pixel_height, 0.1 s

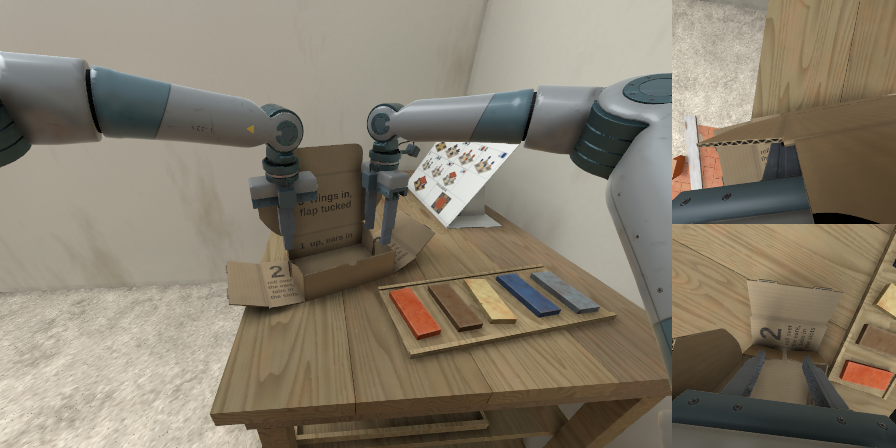R 105 309 527, -1 100 0, 38 0 -93, 68. L -112 309 475, -4 99 11, 93 0 37, 0. Base. Head -8 28. Camera 389, 0 48 88, 100 0 0

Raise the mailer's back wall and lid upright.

R376235067500500499501 L287240085500500500500 B500500500
